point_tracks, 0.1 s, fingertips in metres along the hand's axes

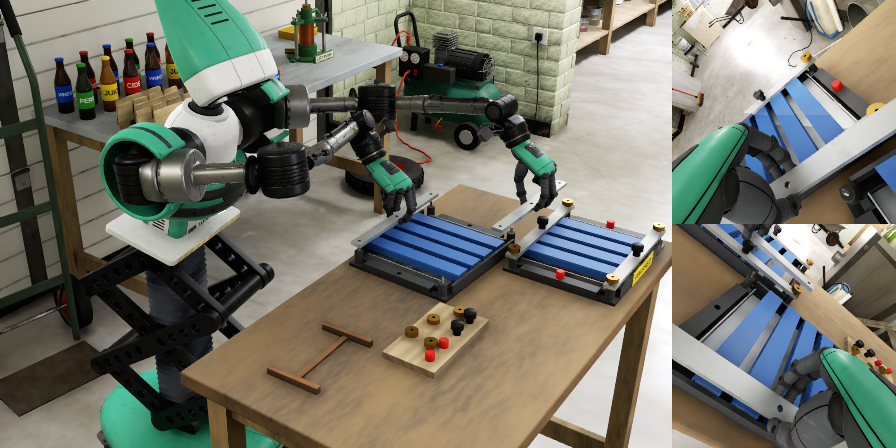R 138 -20 1961, 0 89 45, 78 29 -56, 20, tips 15 30 124, 23 65 125, 6 65 125, -10 43 56, -22 42 51. L 439 -48 1941, 0 89 46, -78 -29 56, 20, tips 15 -29 124, 24 -64 125, 6 -64 125, -10 -43 56, -22 -42 51. Base. Camera 940, 0 -89 -45
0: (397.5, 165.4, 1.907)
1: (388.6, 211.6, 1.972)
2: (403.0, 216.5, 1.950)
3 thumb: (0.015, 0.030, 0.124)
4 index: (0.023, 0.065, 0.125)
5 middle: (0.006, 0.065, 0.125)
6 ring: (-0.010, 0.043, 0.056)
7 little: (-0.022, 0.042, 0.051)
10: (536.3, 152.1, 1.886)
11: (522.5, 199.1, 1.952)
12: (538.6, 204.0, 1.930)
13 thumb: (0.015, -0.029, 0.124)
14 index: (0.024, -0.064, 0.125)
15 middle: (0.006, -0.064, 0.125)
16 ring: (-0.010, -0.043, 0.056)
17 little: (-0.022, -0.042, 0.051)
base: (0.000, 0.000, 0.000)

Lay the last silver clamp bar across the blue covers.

0: (397.7, 165.6, 1.907)
1: (391.3, 212.6, 1.968)
2: (400.3, 215.8, 1.954)
3 thumb: (0.018, 0.059, 0.113)
4 index: (0.022, 0.051, 0.120)
5 middle: (0.005, 0.051, 0.119)
7 little: (-0.021, 0.042, 0.051)
10: (536.2, 151.9, 1.885)
11: (525.3, 199.8, 1.948)
12: (535.5, 202.9, 1.934)
13 thumb: (0.018, -0.058, 0.112)
14 index: (0.022, -0.051, 0.120)
15 middle: (0.006, -0.050, 0.119)
17 little: (-0.021, -0.041, 0.051)
base: (0.000, 0.000, 0.001)
